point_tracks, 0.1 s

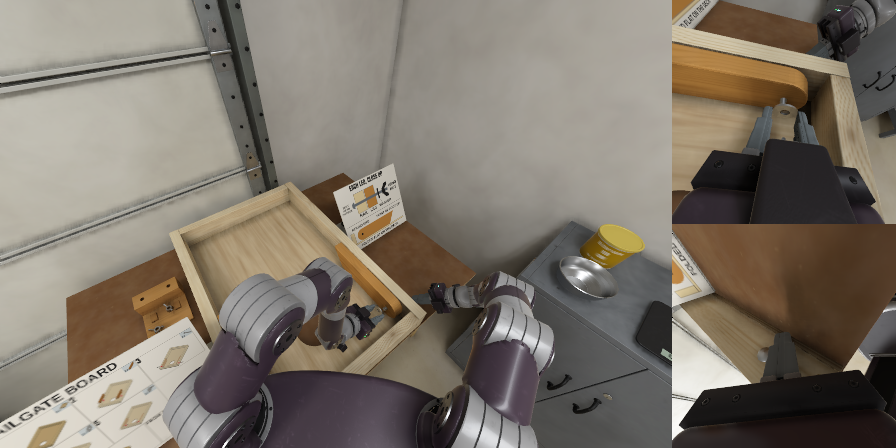R 299 285 950, -72 24 65, 42 90 13, 0. L 135 306 862, 69 0 73, 59 57 -56, 34. Base. Camera 927, 0 -69 -73
0: (446.4, 296.7, 0.872)
1: (413.3, 296.1, 0.948)
2: (415.4, 300.6, 0.951)
10: (352.1, 322.4, 0.774)
11: (379.9, 318.5, 0.846)
12: (369.2, 306.3, 0.877)
base: (0.000, 0.000, 0.000)

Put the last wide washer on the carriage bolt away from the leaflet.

0: (444.0, 293.7, 0.872)
1: (411.1, 293.5, 0.948)
2: (413.1, 298.1, 0.951)
10: (353.0, 322.5, 0.782)
11: (379.1, 317.0, 0.858)
12: (371.1, 308.0, 0.880)
